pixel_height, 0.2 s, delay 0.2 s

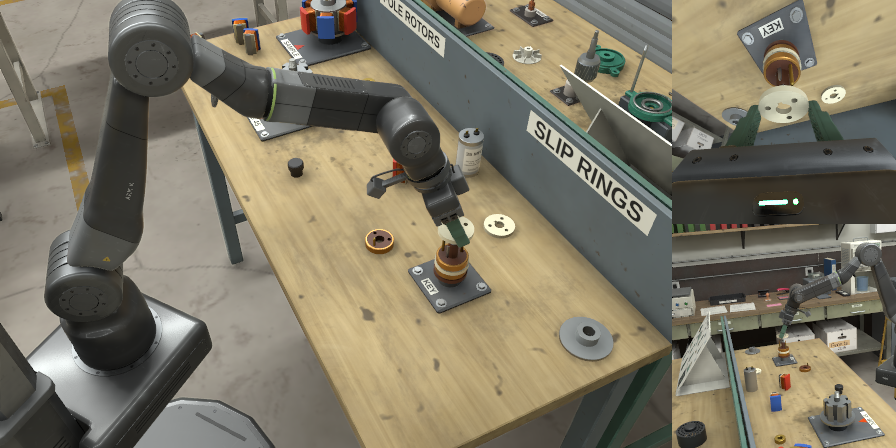R 170 751 740, 40 91 5, -12 0 99, 59. Camera 903, -3 71 71, 100 4 0

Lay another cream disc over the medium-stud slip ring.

R454233131500500501494
